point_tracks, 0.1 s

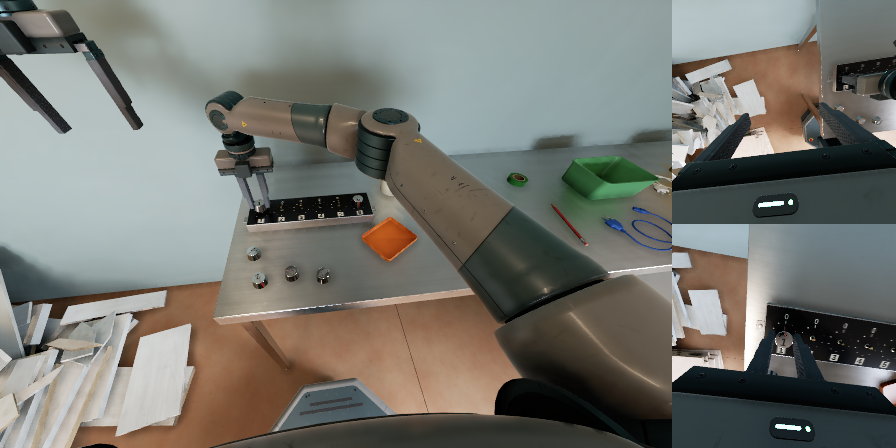R -229 -63 669, -1 67 74, 99 -9 9, 34. L -481 -203 453, 0 67 74, 99 -9 8, 128. Camera 524, 0 -67 -74
0: (247.0, 167.6, 0.580)
1: (249.2, 202.7, 0.667)
2: (267.7, 201.2, 0.672)
10: (39.3, 48.7, 0.364)
11: (136.3, 120.8, 0.459)
12: (57.2, 124.6, 0.447)

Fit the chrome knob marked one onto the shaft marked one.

0: (247.9, 169.4, 0.585)
1: (251.7, 203.9, 0.671)
2: (266.7, 202.7, 0.675)
10: (39.3, 48.6, 0.364)
11: (136.3, 120.8, 0.459)
12: (57.2, 124.6, 0.447)
